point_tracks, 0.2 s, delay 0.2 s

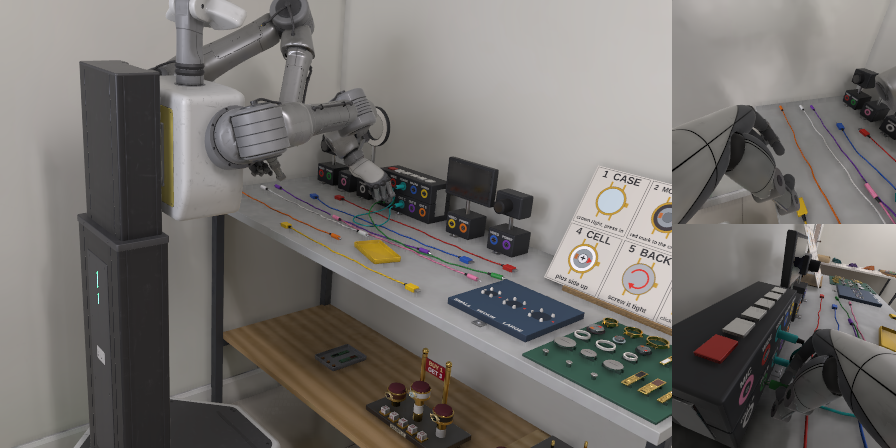R 145 -68 2185, 28 79 54, 61 29 -74, 0, tips 18 42 122, 19 62 123, 7 48 67, -11 46 60. L -162 -128 1940, 41 68 61, 62 28 -73, 17, tips 16 -27 122, 18 -74 123, 7 -47 80, -11 -44 71. Base. Camera 655, 6 -95 -32
0: (373.4, 167.0, 2.120)
1: (381.0, 199.5, 2.192)
2: (385.4, 201.2, 2.177)
3: (0.018, 0.042, 0.122)
4: (0.019, 0.062, 0.123)
5: (0.007, 0.048, 0.067)
6: (-0.011, 0.046, 0.060)
10: (252.9, 141.8, 1.867)
11: (278.2, 176.9, 1.927)
12: (270.6, 173.7, 1.954)
13: (0.016, -0.027, 0.122)
14: (0.018, -0.074, 0.123)
15: (0.007, -0.047, 0.080)
16: (-0.011, -0.044, 0.071)
base: (0.000, 0.000, 0.000)

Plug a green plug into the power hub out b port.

0: (376.1, 166.6, 2.126)
1: (383.2, 199.3, 2.197)
2: (387.7, 201.0, 2.182)
3: (0.023, 0.076, 0.101)
4: (0.027, 0.029, 0.098)
5: (0.007, 0.048, 0.068)
6: (-0.011, 0.047, 0.060)
10: (253.1, 141.9, 1.868)
11: (278.4, 177.0, 1.928)
12: (270.8, 173.8, 1.954)
15: (0.007, -0.047, 0.079)
